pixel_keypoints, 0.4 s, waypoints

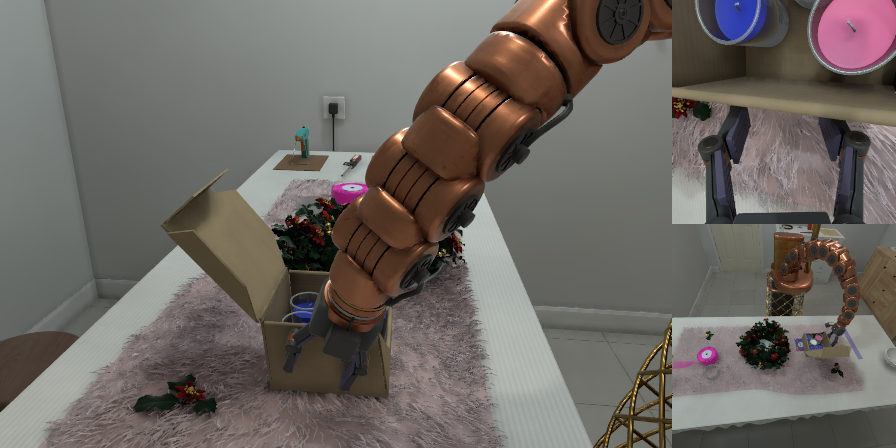R -20 177 650, -30 72 63, 94 33 7, 60. Camera 451, 0 -94 -35

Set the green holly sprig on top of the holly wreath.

R488652401419732403487738438
